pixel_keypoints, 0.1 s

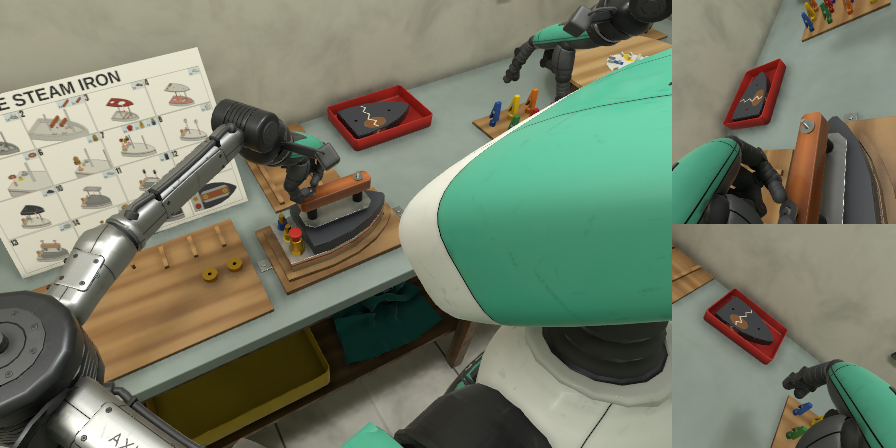R 330 -217 737, 2 66 75, -45 -66 59, 96, tips 15 -12 123, 24 106 124, 6 106 125, -10 40 66, -21 40 59. L -45 -53 742, 1 67 75, -45 67 -59, 4, tips 18 -33 107, 19 -59 108, 6 -44 67, -10 -41 60, -21 -41 54. Base. Camera 655, -2 -67 -75

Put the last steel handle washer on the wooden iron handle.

Rt501499500m500500500r500500500l500500500 L467365504469458505475448501t500498499i500503498m500500500r500500499l500500500 B500500500
